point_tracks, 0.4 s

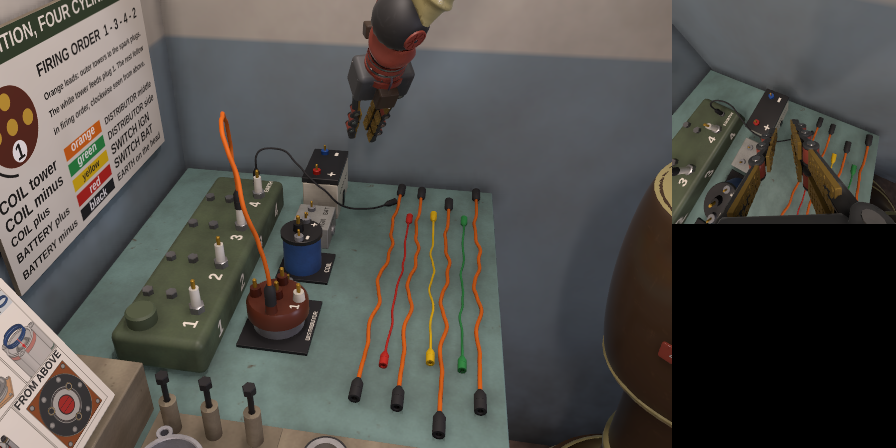R 47 -173 1107, -16 40 90, 96 -16 24, 22. Base. Camera 1471, 0 -83 -55
0: (375.4, 86.3, 0.998)
1: (349.9, 127.9, 1.102)
2: (372.0, 125.0, 1.112)
base: (0.000, 0.000, 0.000)

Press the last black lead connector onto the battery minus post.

0: (391.1, 101.1, 1.025)
1: (375.1, 158.9, 1.107)
2: (398.3, 158.1, 1.109)
base: (0.000, 0.000, 0.001)
